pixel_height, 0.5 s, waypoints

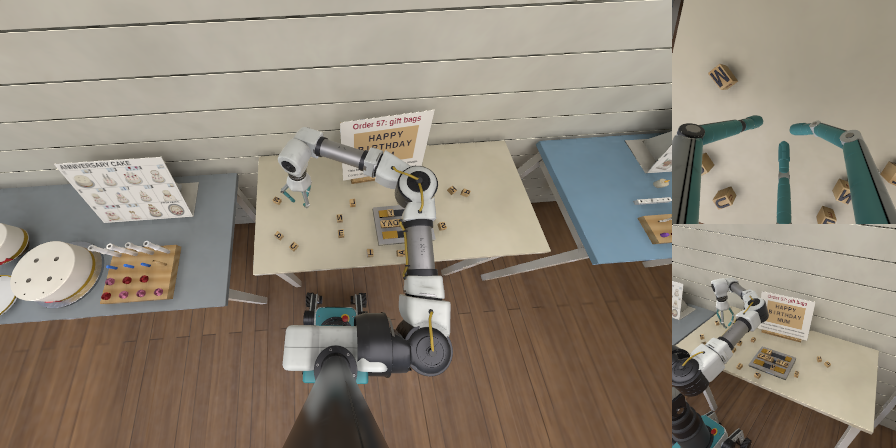R -138 864 434, -5 100 1, 100 5 -4, 33, tips 0 -38 200, 13 8 200, -13 8 200. Base. Camera 921, 0 93 36, 100 0 0

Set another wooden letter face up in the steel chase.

R277197049500551502501t500500500i500500500m500500500 B500500500
